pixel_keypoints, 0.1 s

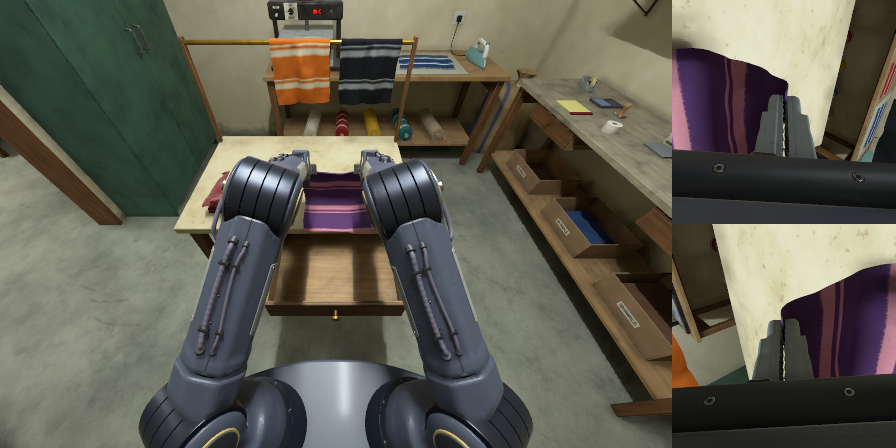R 100 -183 860, 0 -18 98, 0 98 18, 2. L -105 -183 860, 0 -18 98, 0 -98 -18, 2. Base. Head 0 50. Camera 1509, 0 -64 -77

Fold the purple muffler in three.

R533430502528426502528431501 L464430502469426502469431501 B500500500 E500500
